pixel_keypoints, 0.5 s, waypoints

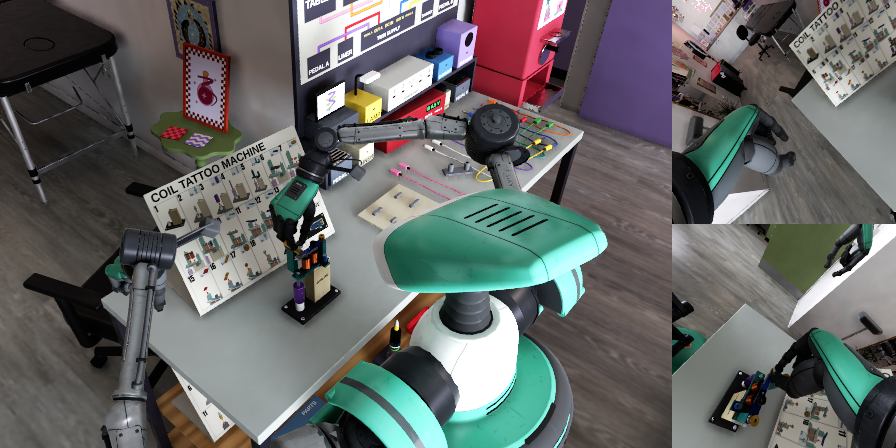R -80 38 1258, -1 79 62, -65 46 -60, 3, tips 15 33 124, 16 59 125, 7 45 72, -10 41 65, -21 40 57. L -306 124 1015, 0 77 64, 61 51 -61, 10, tips 15 -29 124, 15 -64 126, 7 -44 74, -10 -40 66, -21 -39 59. Base. Camera 1950, 0 -76 -65

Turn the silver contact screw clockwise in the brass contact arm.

R459455500466521501456531498t488499500i510502500m500500499r500500500l500500500 L303529500322615501315602498t500500500i500500500m499501500r500499500l500500500 B500500500
